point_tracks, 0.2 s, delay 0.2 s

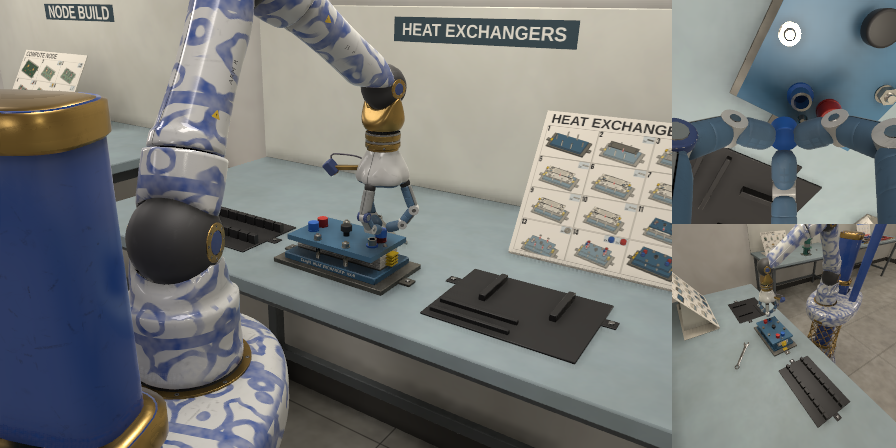R 81 12 1096, 1 94 35, 60 -29 75, 15, tips 0 -15 133, 14 8 133, -13 7 133. Base. Camera 496, -1 -94 -35
0: (381.6, 164.0, 1.054)
1: (375.4, 232.5, 1.083)
2: (386.0, 226.7, 1.109)
3: (0.000, -0.015, 0.133)
4: (0.014, 0.008, 0.133)
5: (-0.013, 0.007, 0.133)
base: (0.000, 0.000, 0.000)

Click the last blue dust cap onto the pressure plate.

0: (373.0, 163.8, 1.069)
1: (369.1, 230.2, 1.104)
2: (375.3, 226.9, 1.119)
3: (0.000, -0.008, 0.128)
4: (0.004, 0.002, 0.125)
5: (-0.002, 0.001, 0.125)
